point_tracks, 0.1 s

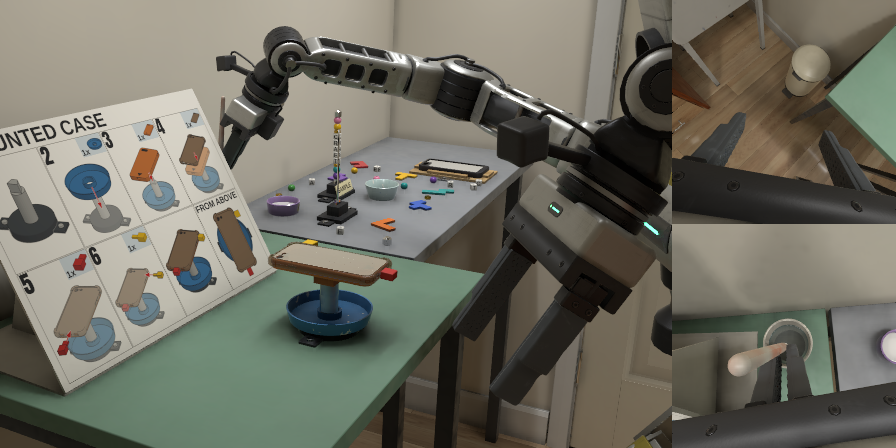R -175 -100 1303, -48 75 44, 32 -32 89, 8. L 109 89 571, -54 82 21, -13 -32 94, 82. Base. Camera 1265, 2 -95 -32
0: (258.9, 99.5, 1.249)
1: (222.2, 163.1, 1.290)
2: (229.8, 158.8, 1.315)
10: (593.3, 209.4, 0.546)
11: (469.2, 317.5, 0.619)
12: (514.3, 386.0, 0.523)
base: (0.000, 0.000, 0.000)

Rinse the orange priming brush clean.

0: (261.3, 116.8, 1.259)
1: (225.7, 178.7, 1.303)
2: (231.1, 175.4, 1.321)
